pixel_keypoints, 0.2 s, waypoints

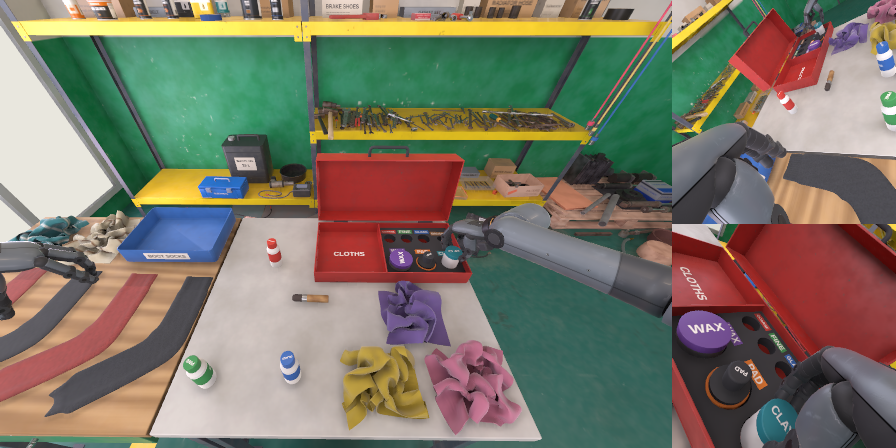R 352 79 743, 0 74 68, -42 -62 67, 39, tips 16 20 123, 26 75 125, 6 75 124, -14 43 56. L -530 127 465, -1 74 67, -72 46 -52, 96, tips 17 13 122, 29 -106 123, 6 -107 125, -18 -107 121. Base. Head 0 42. Camera 1462, 0 -74 -67

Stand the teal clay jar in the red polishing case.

R631494503622547510611532496t503518497i499490498m500493499r500500500 L158535500t500500500m500500500r500500500 B500500500 E499500
